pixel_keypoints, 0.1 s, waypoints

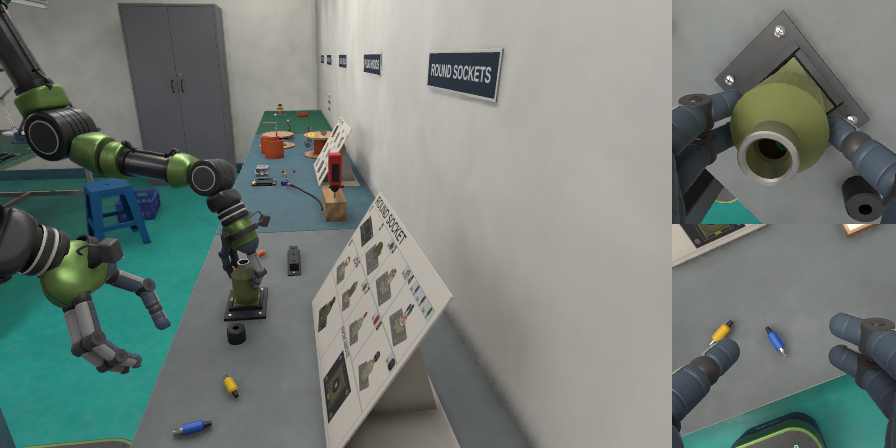R -250 149 546, 57 78 26, -19 43 -88, 58, tips 0 -38 145, 12 37 147, -12 37 147. L -202 118 939, -2 84 55, 75 37 -54, 50, tips 0 33 145, 12 -34 146, -12 -34 146. Base. Camera 531, 0 -93 -37

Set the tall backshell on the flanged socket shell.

R241563501325639504287702497t500500500i500500500m500500500 L395511504408590495408567505t500476493i500521495m500520496 B500500500
